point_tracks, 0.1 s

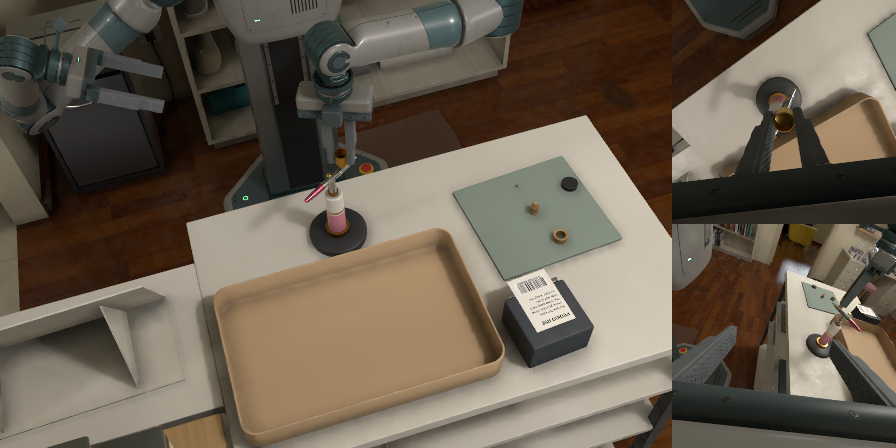R -352 -267 1536, 93 15 34, 18 62 -77, 128. L 10 -129 1471, 8 60 80, 99 7 -15, 27. Base. Camera 2189, -8 -60 -80
0: (92.7, 73.8, 1.495)
1: (155.5, 69.4, 1.592)
2: (156.1, 105.9, 1.479)
10: (335.3, 109.0, 1.376)
11: (352.5, 155.4, 1.468)
12: (328.0, 153.9, 1.475)
base: (0.000, 0.000, 0.000)

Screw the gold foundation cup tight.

0: (92.7, 73.8, 1.494)
1: (155.5, 69.4, 1.592)
2: (156.1, 105.9, 1.479)
10: (335.2, 109.1, 1.376)
11: (345.4, 155.4, 1.469)
12: (335.1, 154.0, 1.473)
